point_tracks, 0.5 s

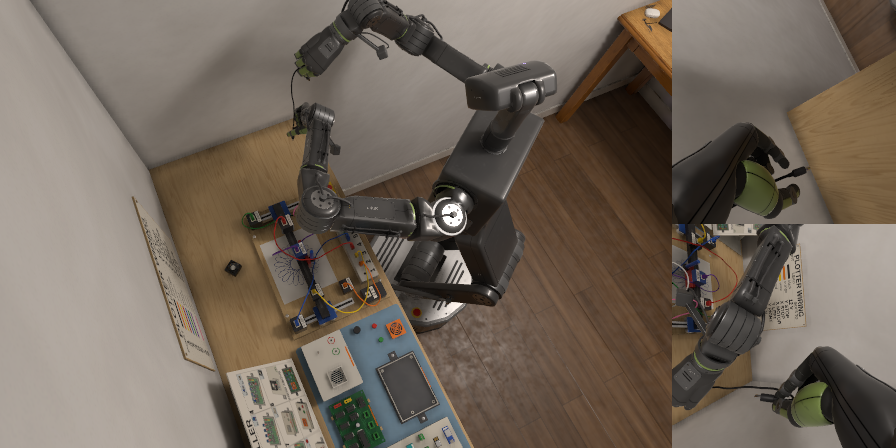R -80 -394 1198, -54 3 84, -51 79 -35, 0, tips 14 40 125, 16 52 126, 6 44 68, -10 41 61, -22 40 55. L -130 -288 1435, -73 21 65, -45 57 -69, 11, tips 15 -28 124, 16 -65 125, 6 -43 75, -10 -40 66, -22 -39 60. Base. Camera 1424, 3 -38 -92
0: (328.3, 54.7, 1.097)
1: (306.0, 67.6, 1.202)
2: (301.9, 72.8, 1.195)
3: (0.014, 0.040, 0.125)
4: (0.016, 0.052, 0.126)
5: (0.006, 0.044, 0.068)
6: (-0.010, 0.041, 0.061)
7: (-0.022, 0.040, 0.055)
10: (320.5, 115.8, 1.357)
11: (290.3, 131.9, 1.424)
12: (295.5, 127.5, 1.446)
13: (0.015, -0.028, 0.124)
14: (0.016, -0.065, 0.125)
15: (0.006, -0.043, 0.075)
16: (-0.010, -0.040, 0.066)
17: (-0.022, -0.039, 0.060)
base: (0.000, 0.000, 0.000)

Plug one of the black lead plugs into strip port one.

0: (328.3, 54.6, 1.097)
1: (306.0, 67.5, 1.202)
2: (301.9, 72.7, 1.195)
3: (0.015, 0.047, 0.123)
4: (0.017, 0.046, 0.124)
5: (0.006, 0.044, 0.069)
7: (-0.021, 0.040, 0.055)
10: (319.9, 115.8, 1.358)
11: (290.1, 131.5, 1.427)
12: (294.5, 127.9, 1.445)
13: (0.015, -0.031, 0.124)
14: (0.016, -0.062, 0.125)
15: (0.006, -0.043, 0.074)
